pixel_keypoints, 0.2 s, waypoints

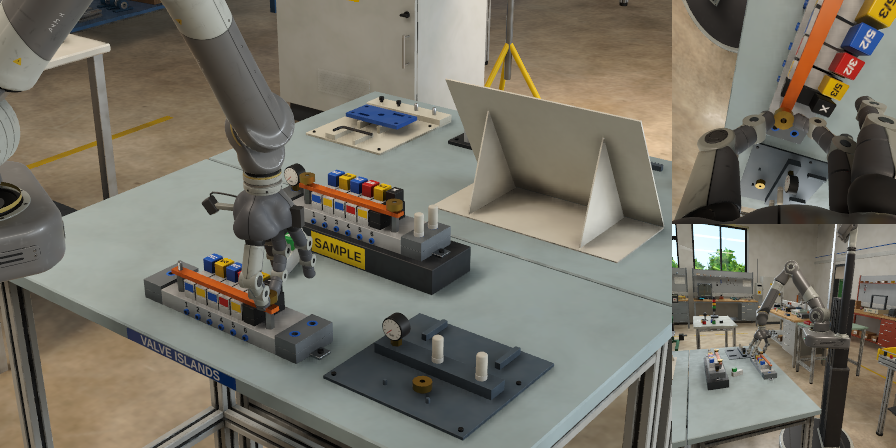R -107 105 1784, 2 91 41, 37 -39 84, 22, tips 0 -24 175, 30 100 174, 0 21 177, -30 95 176. Base. Camera 938, -2 -91 -42

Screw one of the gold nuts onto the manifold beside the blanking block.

R428496501428603504437593497t500521492i500500500m500468485r500501500 B500500500
